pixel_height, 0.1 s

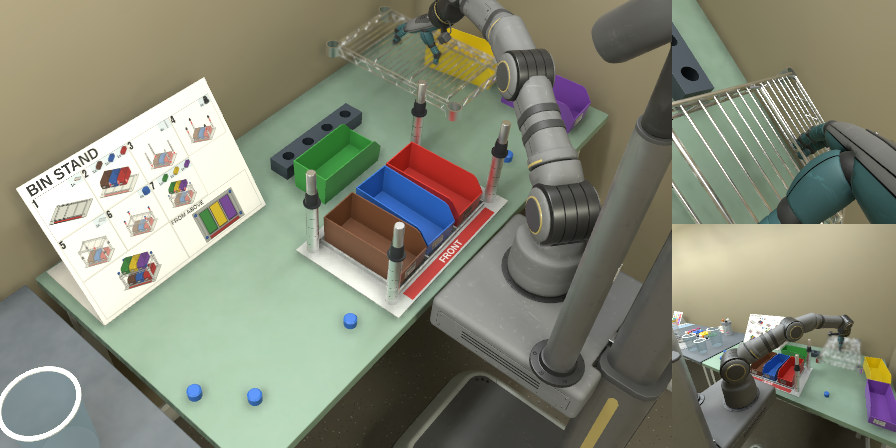R 196 998 1442, 7 99 9, -85 1 53, 81, tips 24 -15 98, 11 97 98, -2 94 101. Base. Camera 1146, 1 74 67, 100 -1 0

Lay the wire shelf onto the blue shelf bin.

R418034201500496500500t489520500i502482506m507443461
